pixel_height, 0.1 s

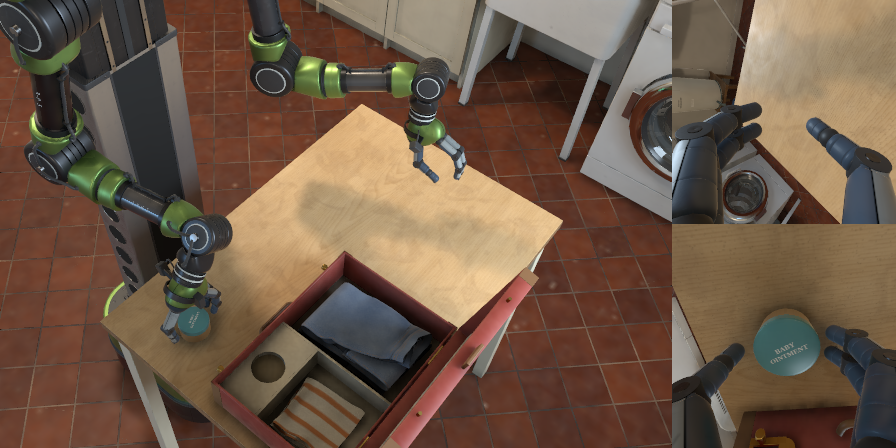R -236 1284 744, 0 100 0, 63 0 78, 81, tips 0 -49 146, 12 49 146, -12 49 147. L 308 1206 1103, 50 76 -41, -73 63 27, 45, tips 0 32 146, 12 -30 147, -12 -30 147. Base. Camera 1323, 4 79 62, 100 -5 0

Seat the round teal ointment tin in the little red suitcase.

R192322031500500500499t500499500i500500500m500500500 L445173117500500500501t500499500i500500500m500500500
